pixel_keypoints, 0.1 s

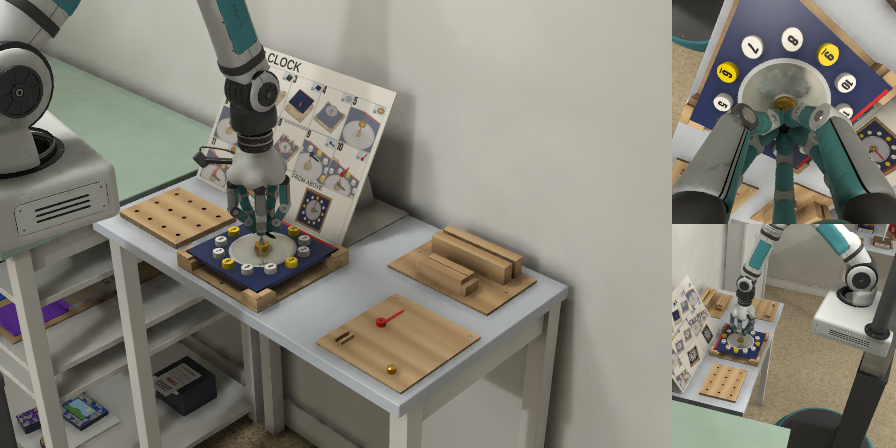R -131 0 1701, 2 87 49, 90 -23 38, 10, tips 0 -13 146, 12 -4 146, 7 10 146, -7 11 147, -13 -5 146. Base. Camera 923, -1 -87 -49

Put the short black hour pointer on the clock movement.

R420409502419502503430498501t500512493i486504491m490487490r508483488l515508490 B500500500
